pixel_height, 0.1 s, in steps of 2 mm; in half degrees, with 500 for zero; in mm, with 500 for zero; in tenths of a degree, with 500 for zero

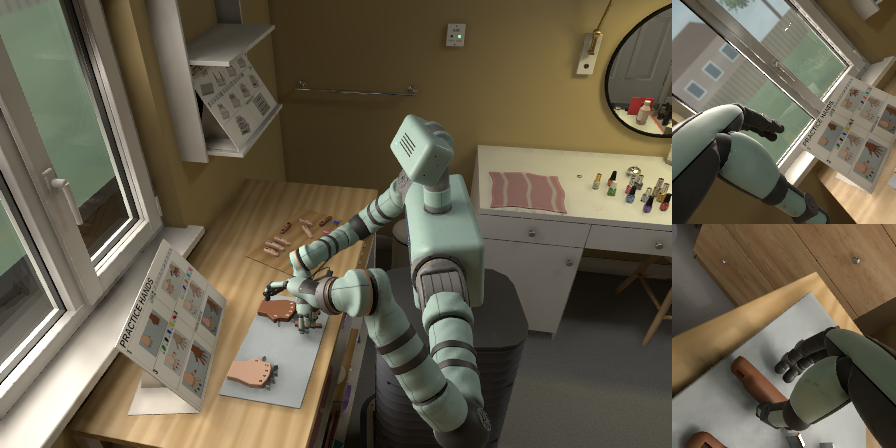R -121 1125 1064, 0 100 0, -10 0 -99, 33, tips 13 16 104, 17 62 105, 4 61 105. L -104 681 687, -37 91 19, 80 42 -42, 81, tips 13 10 103, 18 -89 104, 3 -90 105. Base. Camera 1930, -2 58 82, 100 3 0

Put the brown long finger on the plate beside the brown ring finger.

R306324404500500500501t500500500i500501501m500500500 L291308625t500500500i500500500
